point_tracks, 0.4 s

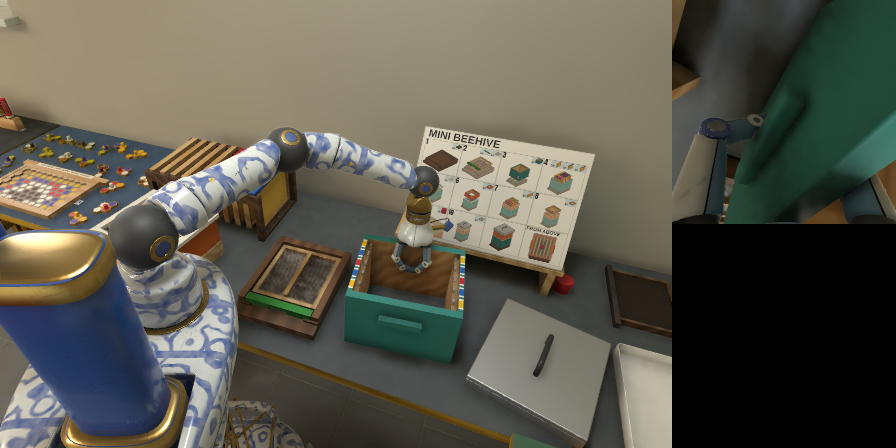R 198 113 1138, -2 84 54, -25 52 -82, 14, tips 0 -20 143, 6 11 141, -7 11 140. Base. Camera 884, 0 -78 -62
0: (415.2, 227.8, 1.073)
1: (410.3, 261.9, 1.151)
2: (409.0, 269.5, 1.124)
3: (0.000, -0.020, 0.143)
4: (0.006, 0.011, 0.141)
5: (-0.007, 0.011, 0.140)
base: (0.000, 0.000, 0.000)

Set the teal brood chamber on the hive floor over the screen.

0: (415.4, 225.1, 1.076)
1: (409.9, 262.0, 1.145)
2: (409.2, 266.3, 1.128)
3: (0.000, 0.003, 0.132)
4: (-0.012, -0.006, 0.125)
5: (0.011, -0.006, 0.126)
